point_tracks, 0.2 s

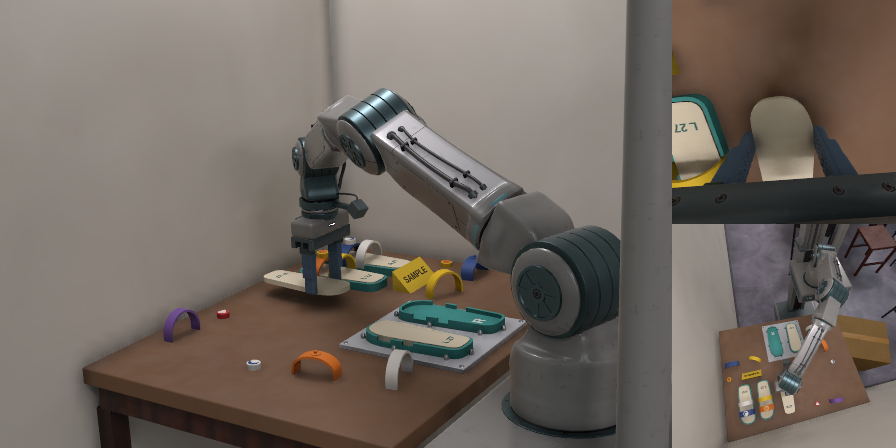R -22 100 1945, 5 96 28, -58 25 -77, 60. Base. Camera 665, -5 -96 -27
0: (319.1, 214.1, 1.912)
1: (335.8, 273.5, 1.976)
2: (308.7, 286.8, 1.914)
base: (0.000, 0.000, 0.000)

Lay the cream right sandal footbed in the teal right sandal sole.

0: (323.1, 199.6, 1.899)
1: (340.6, 261.1, 1.956)
2: (312.2, 271.5, 1.908)
